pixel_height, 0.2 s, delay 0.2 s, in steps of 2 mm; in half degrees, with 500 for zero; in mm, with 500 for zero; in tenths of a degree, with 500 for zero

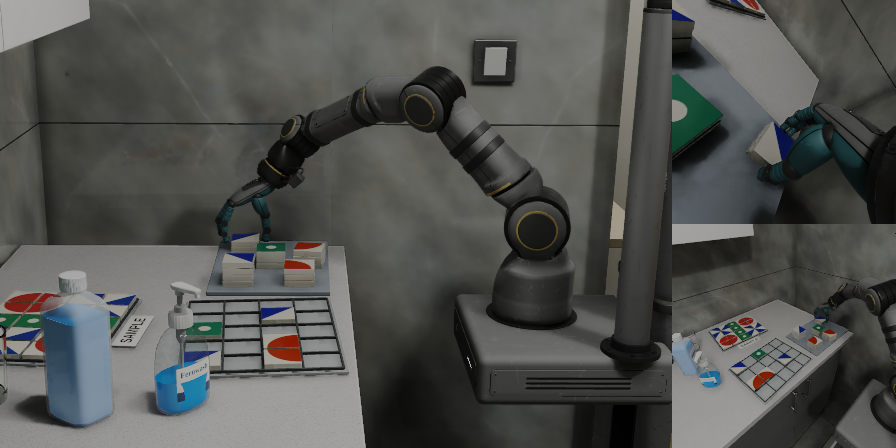R -165 548 1829, 0 100 0, -100 0 -3, 60, tips 13 3 105, 18 75 106, 4 75 105. Base. Camera 1490, 0 27 96, 100 -1 0

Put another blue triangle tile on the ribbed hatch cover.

R245235471500500500488t500507500i500494500m500493500 B500500500
